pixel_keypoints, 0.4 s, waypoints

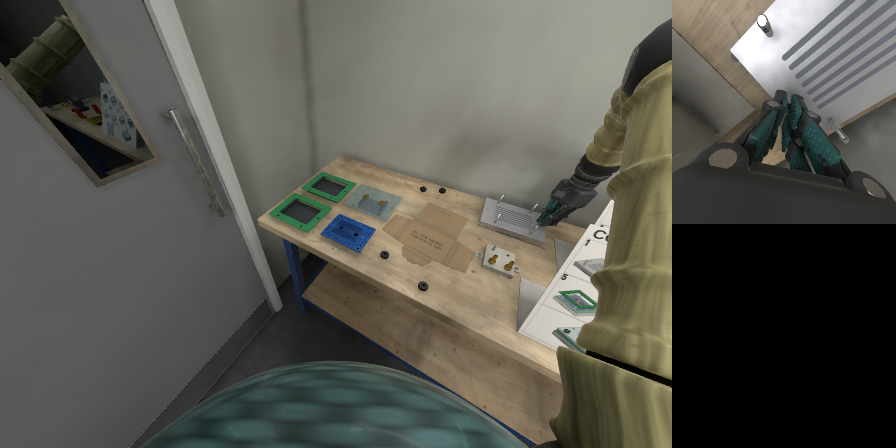R 749 -14 789, 1 71 70, -4 -70 71, 7. Base. Camera 597, 0 -72 -70

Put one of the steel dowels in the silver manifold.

R734452505711496508707492499 B500500500
